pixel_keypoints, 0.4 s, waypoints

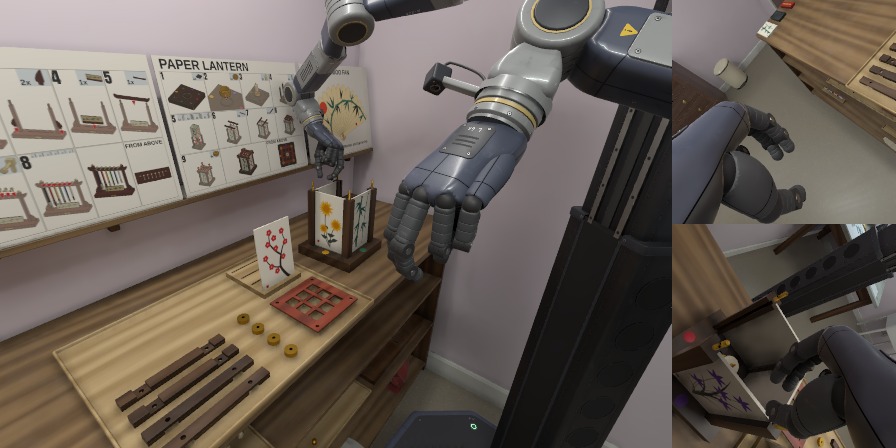R -29 -141 942, -18 96 20, 92 23 -30, 16, tips 15 31 125, 24 62 126, 6 62 125, -10 40 67, -21 39 60. L 93 35 343, -3 91 41, 81 -22 55, 34, tips 15 -22 125, 23 -71 125, 6 -71 125, -10 -40 66, -21 -39 60. Base. Camera 498, 3 -91 -41

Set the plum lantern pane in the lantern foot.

R491356467481422456492423471t500501500i500499500m500500500r500501499l500500500 L607374500606538504568562497t500500500i500500500m500500500r500500500l501500500 B500500500
